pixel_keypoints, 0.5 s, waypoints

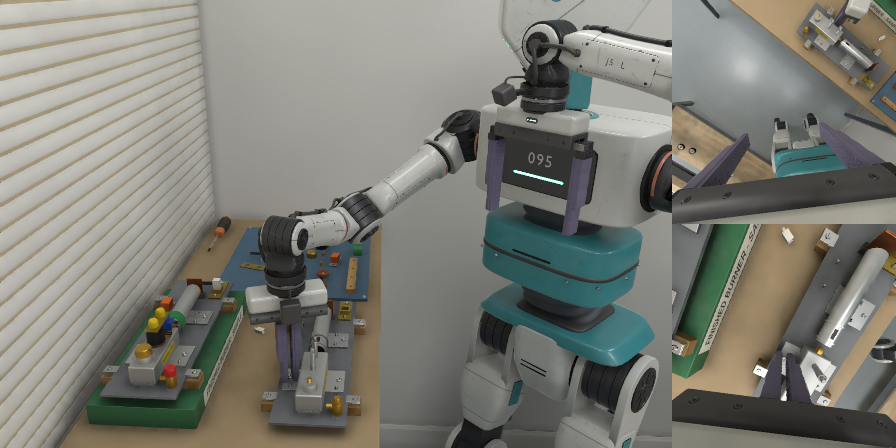R -81 259 1057, 1 93 37, 97 -10 23, 8. L 304 -16 953, 0 93 37, -65 -28 71, 128. Base. Camera 664, 0 -93 -37

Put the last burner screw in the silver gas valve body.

R451630500441722498465717502 L700373499 B500500500
